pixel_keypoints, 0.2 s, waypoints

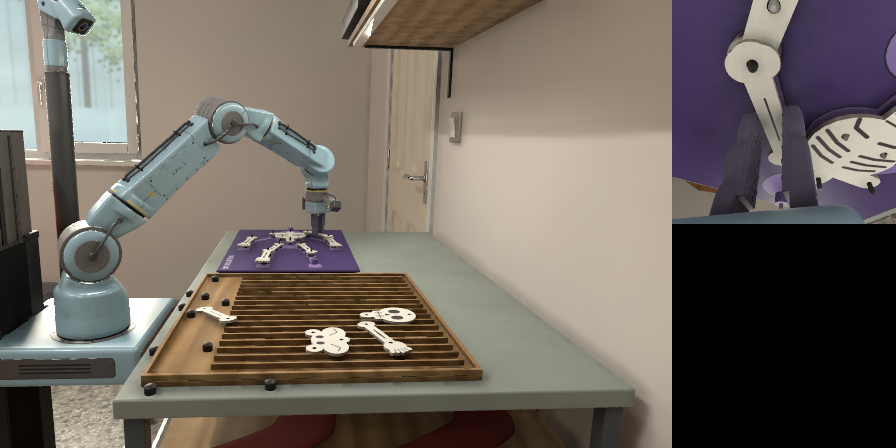R -56 20 1459, -2 98 18, -66 12 -74, 15. Base. Camera 1173, 2 -98 -18

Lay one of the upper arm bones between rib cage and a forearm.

R480448501483509498476511502
